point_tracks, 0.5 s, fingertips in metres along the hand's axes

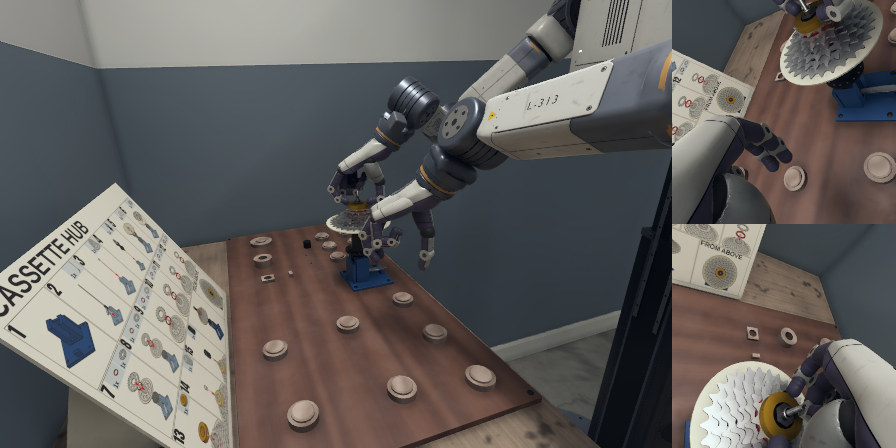R 45 -36 714, 5 94 33, -96 -5 26, 21, tips 15 21 107, 17 71 108, 7 43 74, -10 40 66, -21 39 59. L 102 54 561, 5 94 34, 85 14 -51, 61, tips 15 -8 124, 24 -85 125, 6 -85 125, -10 -40 66, -21 -39 60. Base. Camera 1210, -5 -94 -34
0: (355.4, 145.9, 0.674)
1: (366.8, 205.9, 0.708)
2: (347.1, 205.3, 0.719)
3 thumb: (0.015, 0.021, 0.107)
4 index: (0.017, 0.071, 0.108)
5 middle: (0.007, 0.043, 0.074)
6 ring: (-0.010, 0.040, 0.066)
7 little: (-0.021, 0.039, 0.059)
10: (399.6, 183.3, 0.520)
11: (423.2, 261.5, 0.540)
12: (375.5, 251.8, 0.582)
13 thumb: (0.015, -0.008, 0.124)
14 index: (0.024, -0.085, 0.125)
15 middle: (0.006, -0.085, 0.125)
16 ring: (-0.010, -0.040, 0.066)
17 little: (-0.021, -0.039, 0.060)
base: (0.000, 0.000, 0.000)

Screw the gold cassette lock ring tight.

0: (355.8, 146.6, 0.672)
1: (363.1, 206.8, 0.708)
2: (351.6, 205.5, 0.719)
3 thumb: (0.017, 0.024, 0.106)
4 index: (0.018, 0.067, 0.106)
5 middle: (0.007, 0.043, 0.069)
6 ring: (-0.010, 0.040, 0.060)
7 little: (-0.021, 0.039, 0.055)
10: (399.6, 183.5, 0.520)
11: (423.3, 261.7, 0.540)
12: (375.4, 251.9, 0.582)
14 index: (0.023, -0.085, 0.125)
15 middle: (0.006, -0.085, 0.126)
16 ring: (-0.010, -0.041, 0.065)
